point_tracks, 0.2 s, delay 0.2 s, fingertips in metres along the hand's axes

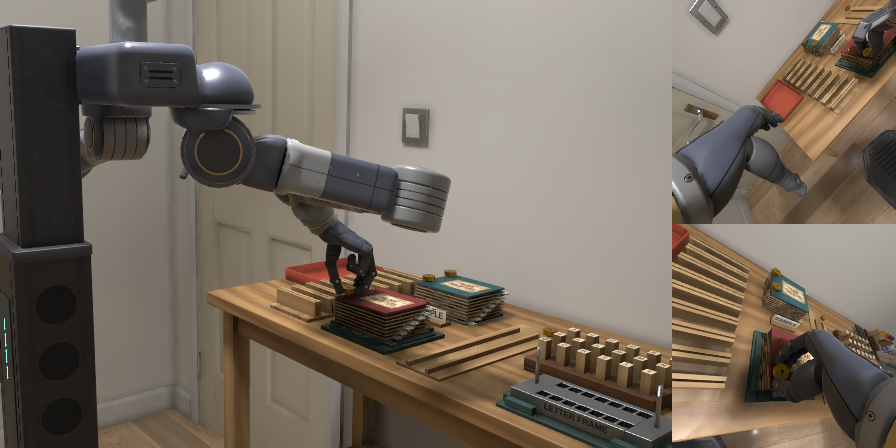R 24 121 1412, -2 98 18, 96 -3 29, 18, tips 14 29 124, 25 62 125, 6 62 125, -10 43 56, -22 42 51. L -270 -103 1592, -11 99 10, -92 -7 -39, 96, tips 15 12 123, 21 -106 124, 4 -106 125, -13 -107 122, -28 -104 102. Base. Camera 443, 2 -98 -18
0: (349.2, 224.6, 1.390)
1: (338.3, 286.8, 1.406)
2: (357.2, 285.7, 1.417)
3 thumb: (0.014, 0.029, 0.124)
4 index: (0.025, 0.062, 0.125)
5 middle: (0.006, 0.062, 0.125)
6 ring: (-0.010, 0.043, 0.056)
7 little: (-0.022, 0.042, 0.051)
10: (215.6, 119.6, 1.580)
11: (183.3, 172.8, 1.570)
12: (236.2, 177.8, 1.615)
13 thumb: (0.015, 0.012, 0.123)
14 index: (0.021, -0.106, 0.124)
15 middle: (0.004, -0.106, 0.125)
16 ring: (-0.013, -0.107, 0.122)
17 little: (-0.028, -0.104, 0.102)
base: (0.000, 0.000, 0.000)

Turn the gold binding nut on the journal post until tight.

0: (349.4, 224.7, 1.391)
1: (337.8, 287.6, 1.402)
2: (357.9, 285.1, 1.422)
3 thumb: (0.014, 0.026, 0.124)
4 index: (0.024, 0.066, 0.126)
5 middle: (0.005, 0.066, 0.125)
6 ring: (-0.010, 0.042, 0.056)
7 little: (-0.021, 0.041, 0.051)
10: (215.7, 119.7, 1.581)
11: (183.4, 172.9, 1.570)
12: (236.3, 177.9, 1.615)
